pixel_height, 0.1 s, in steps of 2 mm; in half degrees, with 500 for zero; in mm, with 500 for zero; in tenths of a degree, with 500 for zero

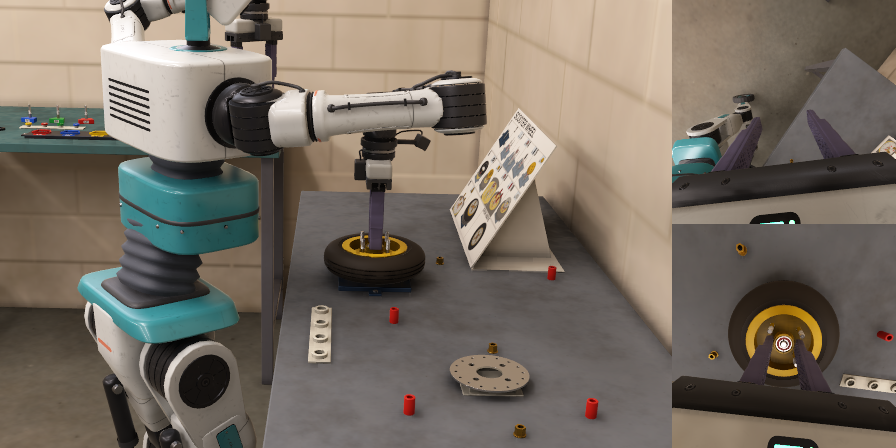R 89 553 1662, 0 100 0, 0 0 -100, 37. L -181 335 2066, 0 100 0, 77 0 64, 76. Base. Camera 1486, 1 30 95, 100 -2 0

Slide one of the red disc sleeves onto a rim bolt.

R375230476500500500500
